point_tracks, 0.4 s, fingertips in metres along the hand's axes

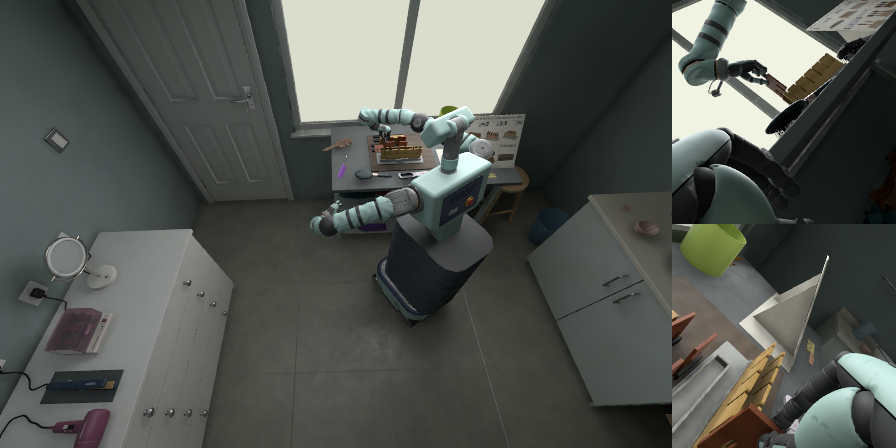R 285 -485 1608, 18 55 81, 98 -6 -17, 0, tips 12 32 104, 14 44 106, 6 37 53. L 17 -94 1631, 34 -12 93, -42 87 26, 18, tips 13 -24 105, 18 -55 105, 3 -55 106. Base. Camera 1996, -4 -57 -82
0: (383.9, 120.7, 1.511)
1: (382.8, 138.7, 1.610)
2: (386.4, 138.3, 1.607)
3 thumb: (0.012, 0.032, 0.104)
4 index: (0.014, 0.044, 0.106)
5 middle: (0.006, 0.037, 0.053)
10: (330.5, 208.2, 1.519)
11: (336.6, 209.7, 1.636)
12: (339.3, 203.9, 1.626)
13 thumb: (0.013, -0.024, 0.105)
14 index: (0.018, -0.055, 0.105)
15 middle: (0.003, -0.055, 0.106)
base: (0.000, 0.000, 0.000)

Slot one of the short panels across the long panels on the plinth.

0: (383.2, 124.2, 1.529)
1: (382.4, 141.7, 1.628)
2: (385.9, 141.3, 1.625)
3 thumb: (0.014, 0.041, 0.101)
4 index: (0.015, 0.036, 0.103)
10: (330.6, 208.1, 1.519)
11: (336.6, 209.6, 1.636)
12: (339.4, 203.8, 1.626)
